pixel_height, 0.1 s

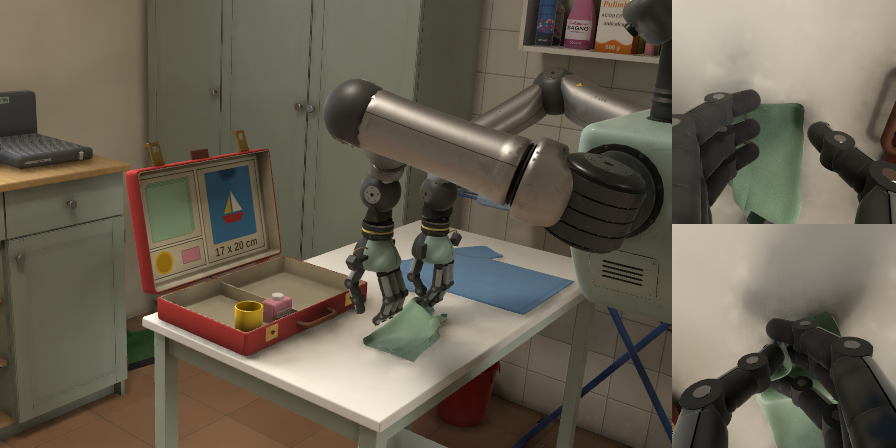R 233 616 1569, -1 100 0, 79 1 -62, 0, tips 0 -9 145, 23 -3 144, 0 9 148, -23 -6 144. L 102 577 1392, 0 100 -1, -79 1 61, 35, tips 0 27 145, 23 -26 147, 0 -26 146, -23 -26 147. Base. Camera 662, 2 28 96, 100 -6 0

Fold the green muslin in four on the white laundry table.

R427296046t500511495i500500500m500488495r500499500 L372310081500500500501t500500500i500500500m500500500r500500500 B500500500
